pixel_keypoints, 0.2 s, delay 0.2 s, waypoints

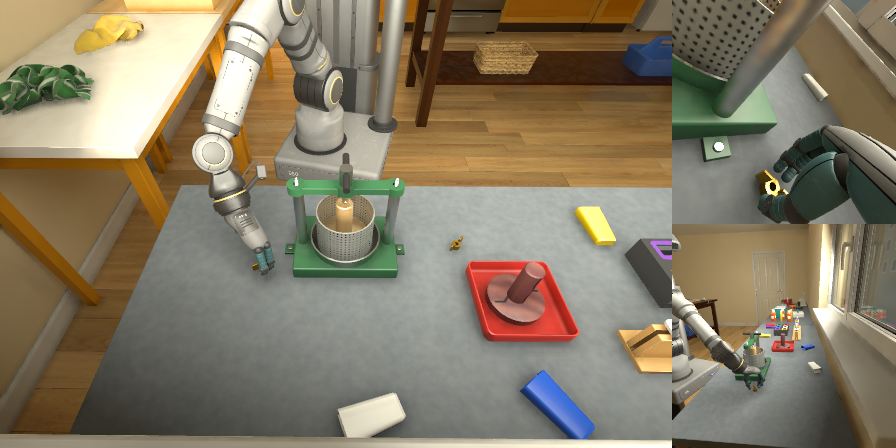R -144 69 682, 0 67 74, 54 63 -56, 25, tips 13 20 104, 17 58 105, 3 57 105. Base. Camera 576, 0 -67 -74

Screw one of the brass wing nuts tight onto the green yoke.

R416493510423547504429563514t500504500i500494500m500492500 B500500500
